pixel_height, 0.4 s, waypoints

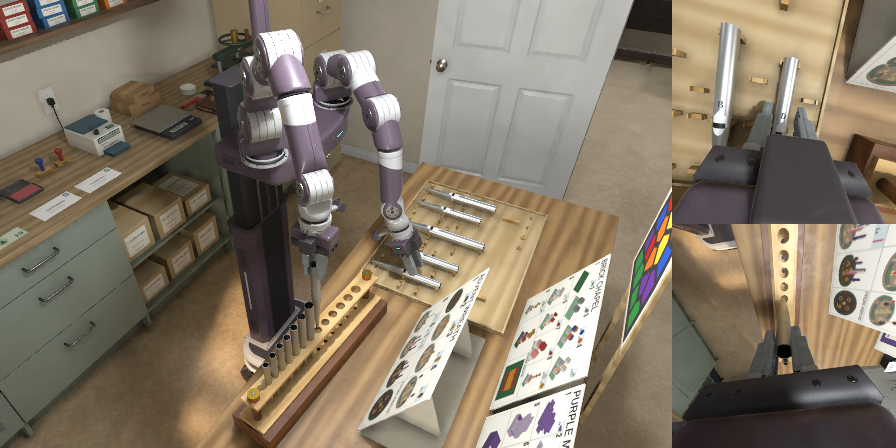R -50 799 808, -3 100 -6, 90 0 -44, 22. L 244 1080 1102, 37 91 -20, -49 0 -87, 33. Base. Camera 1147, 0 63 77, 100 0 0

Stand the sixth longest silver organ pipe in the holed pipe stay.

R315288285499500500487 L413274033500500500500 B500500500
